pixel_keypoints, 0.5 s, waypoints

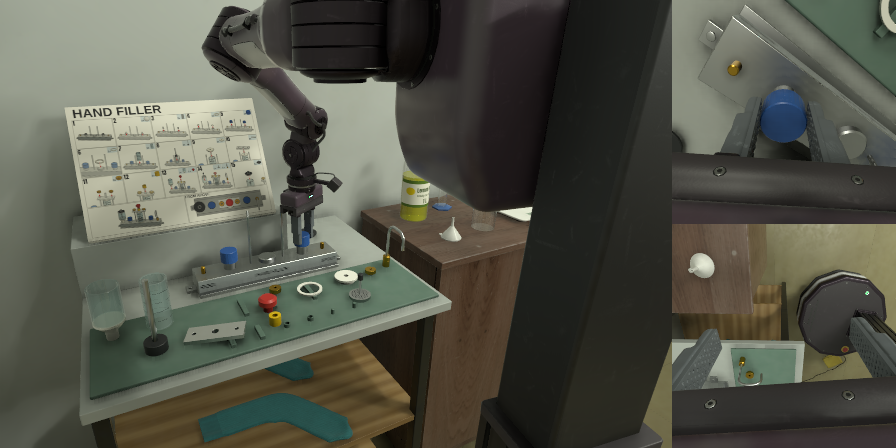R 427 -228 992, -1 93 38, 55 32 -77, 110. L -80 29 1090, 0 92 39, -52 33 -79, 37. Camera 531, 1 -92 -39

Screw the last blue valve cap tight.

R700260500 L465445504473523497461507510
